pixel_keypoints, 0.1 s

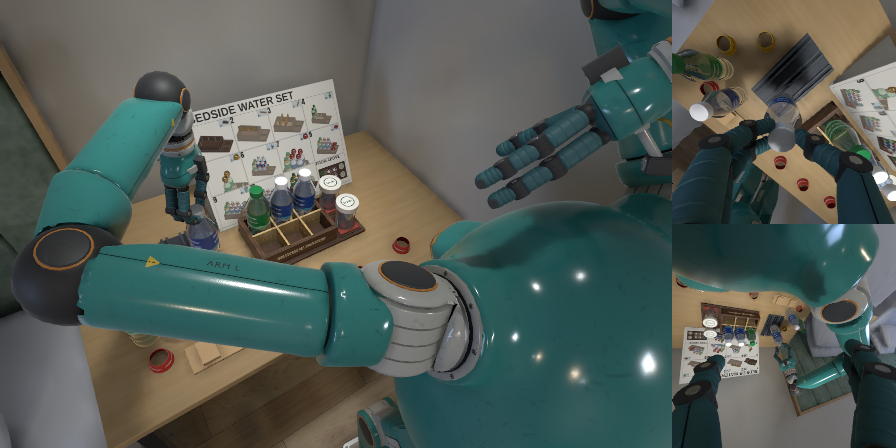R 185 -66 416, -69 41 60, -44 42 -80, 126, tips 0 -75 146, 12 74 147, -12 74 147. L -270 -29 720, -8 66 75, 21 -72 66, 20, tips 0 18 145, 12 -17 146, -12 -19 147. Base. Camera 775, 9 -66 -75

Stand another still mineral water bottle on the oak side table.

R790311499t500500500i500500500m500500500 L314423478336488474329502488t500481492i500514495m500518494 B500500500
